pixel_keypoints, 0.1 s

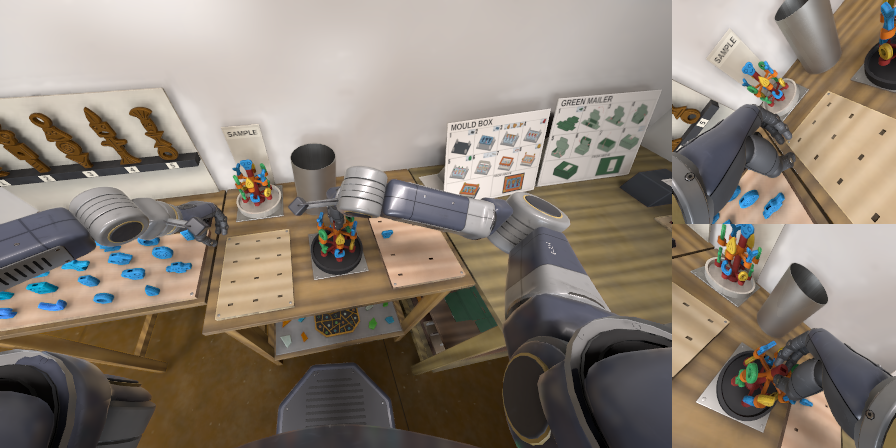R 2 -6 574, 0 61 79, -20 -77 60, 9, tips 15 33 123, 24 57 124, 5 57 124, -10 43 56, -22 41 51. L -299 31 563, 0 62 79, -16 78 -61, 20, tips 15 -29 124, 24 -64 125, 6 -65 125, -10 -40 66, -22 -39 60. Base. Head -3 52. Camera 593, 0 -62 -78

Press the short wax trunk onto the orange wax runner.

R500448520501504520500495511t504531487i497487495m501484492r500499500l500500500 L357467503378524506384508498t500500500i500500500m500500500r500500500l500500500 B500500500
